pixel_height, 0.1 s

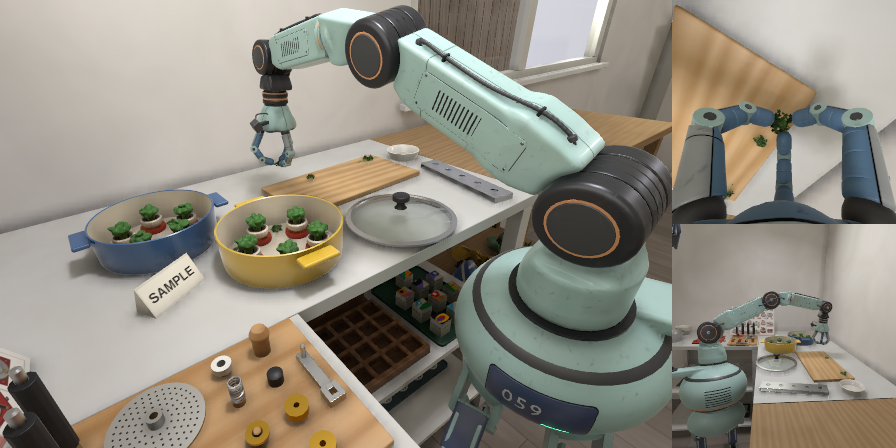R -162 312 894, -7 100 -4, -62 -1 78, 23, tips 0 -20 132, 16 9 132, -16 9 132. Base. Camera 395, -2 48 88, 100 4 0

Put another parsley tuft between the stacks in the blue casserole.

R261165094496503505485t500502498i498499499m502498499
